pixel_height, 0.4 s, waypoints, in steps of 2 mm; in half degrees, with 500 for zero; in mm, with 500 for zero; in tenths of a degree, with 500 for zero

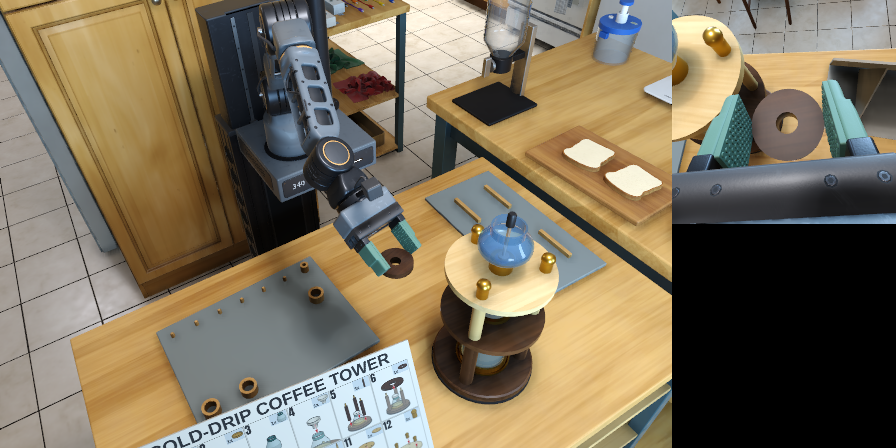R 54 634 586, 55 50 -67, -78 0 -63, 58. Base. Camera 1837, -5 69 72, 100 7 0

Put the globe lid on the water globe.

R476202649499488500490 B500500500
